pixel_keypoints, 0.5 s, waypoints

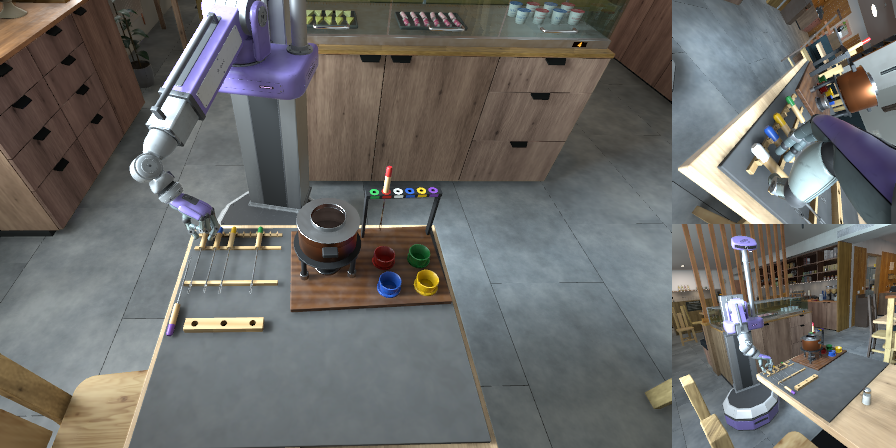R -373 31 1062, -2 88 47, 100 1 4, 26, tips 15 27 122, 24 68 123, 7 68 123, -9 31 78, -18 32 70. Base. Camera 841, 3 -69 -72

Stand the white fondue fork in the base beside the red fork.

R363463510360520509379520509t500500500i500500500r500500499l500500500
